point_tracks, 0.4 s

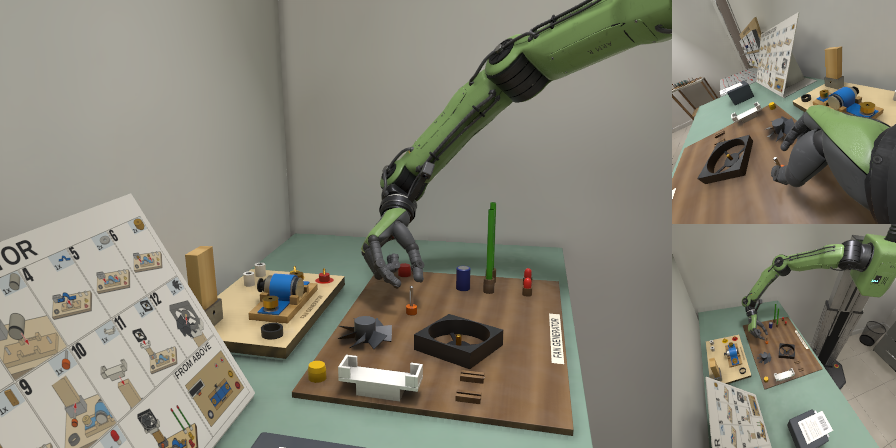R 115 89 1028, 39 80 -46, -88 18 -44, 15, tips 16 26 124, 16 68 125, 6 43 73, -10 40 66. Base. Camera 428, -3 -96 -27
0: (374.2, 218.8, 1.083)
1: (413.7, 274.6, 1.036)
2: (396.0, 279.3, 1.020)
3: (0.016, 0.026, 0.124)
4: (0.016, 0.068, 0.125)
5: (0.006, 0.043, 0.073)
6: (-0.010, 0.040, 0.066)
base: (0.000, 0.000, 0.000)

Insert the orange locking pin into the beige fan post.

0: (379.7, 230.6, 1.082)
1: (417.7, 289.0, 1.036)
2: (396.1, 294.1, 1.020)
3: (0.015, 0.022, 0.125)
4: (0.015, 0.072, 0.126)
5: (0.006, 0.044, 0.073)
